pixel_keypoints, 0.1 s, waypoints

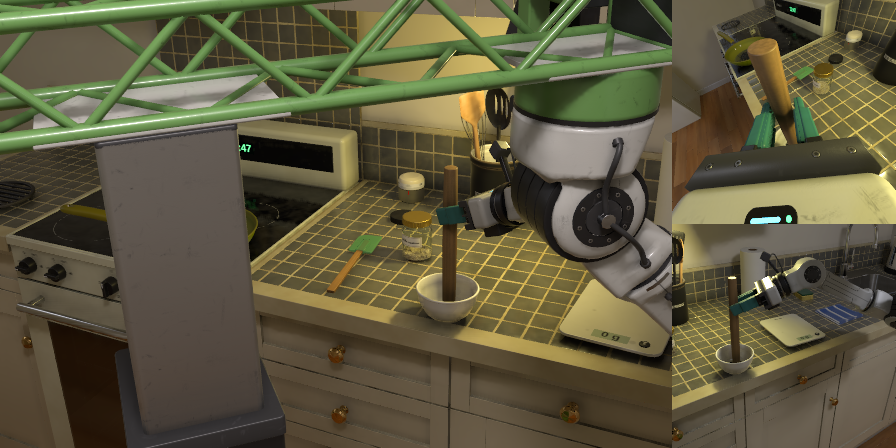R 199 -19 1424, -55 9 83, 79 -28 55, 29. Camera 783, -4 -91 -41

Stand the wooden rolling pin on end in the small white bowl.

R664470501597492495630473507
